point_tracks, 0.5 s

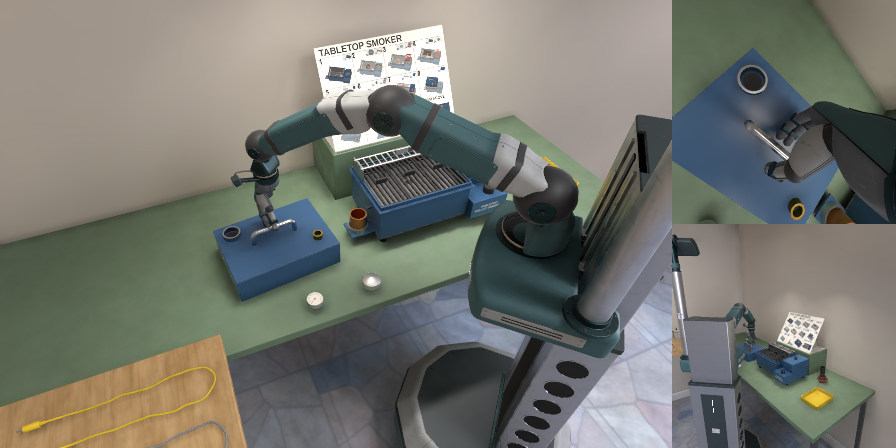R -173 4 1215, 30 94 16, -34 -5 94, 38, tips 15 20 125, 24 73 125, 6 73 125. Base. Camera 960, -3 -72 -69
0: (257.4, 182.3, 1.196)
1: (274.0, 224.9, 1.188)
2: (269.6, 223.8, 1.242)
3: (0.015, 0.020, 0.125)
4: (0.024, 0.073, 0.125)
5: (0.006, 0.073, 0.125)
base: (0.000, 0.000, 0.000)

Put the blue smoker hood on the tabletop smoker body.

0: (257.5, 183.1, 1.199)
1: (274.0, 225.6, 1.191)
2: (269.5, 224.4, 1.246)
